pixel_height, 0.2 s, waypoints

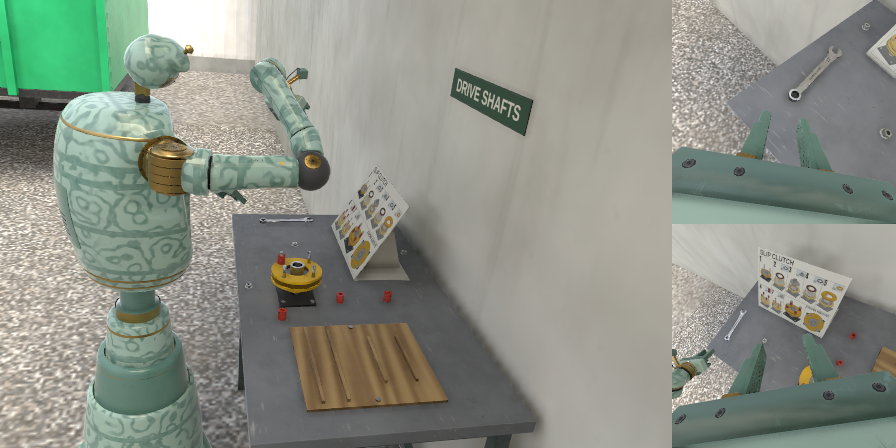R -61 387 1542, 42 71 56, 80 0 -60, 46. L -286 778 1917, 48 71 52, 74 0 -67, 33. Base. Camera 890, 4 40 91, 100 -10 0

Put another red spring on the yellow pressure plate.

R301125503500500500500 L238198113500500500500 B522398501
